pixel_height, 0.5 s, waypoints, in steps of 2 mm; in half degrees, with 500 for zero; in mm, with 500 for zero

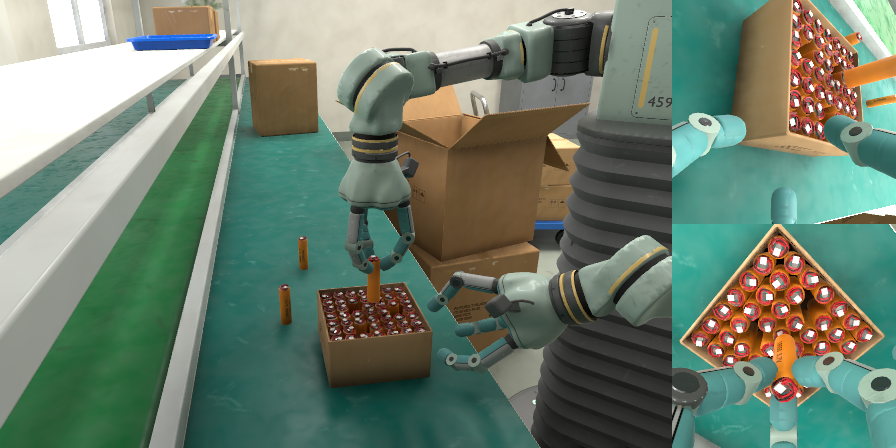R 47 320 651, 0 100 0, 37 0 -93, 12, tips 0 -13 145, 12 7 145, -13 7 145. L 145 388 581, -72 53 44, -46 -85 27, 57, tips 0 37 146, 31 -18 147, -31 -18 147. Camera 1223, -1 37 93, 100 2 0

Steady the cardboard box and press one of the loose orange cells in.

R354261447501497500488t500512494i485491490m516491490 L427334408500500500483t500492500i491506500m507504500
